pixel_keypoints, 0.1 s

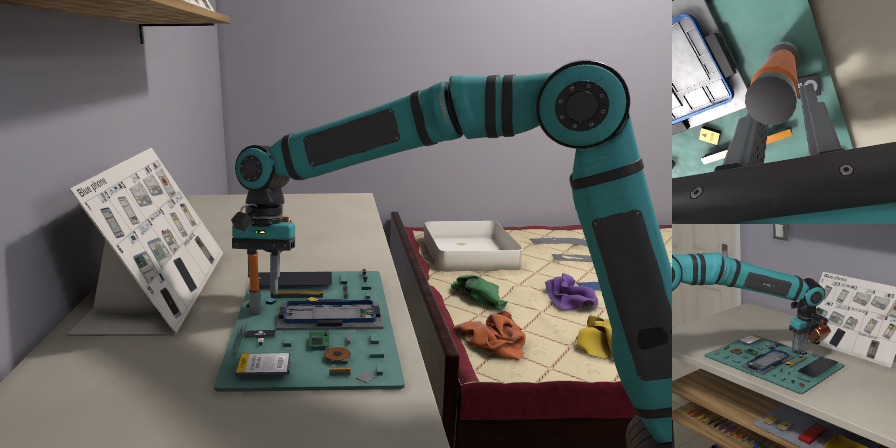R -137 118 1101, -1 99 12, -99 -3 14, 28. Base. Camera 1274, -1 -96 -29

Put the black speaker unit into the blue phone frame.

R417499501428593501404591502 B500500500
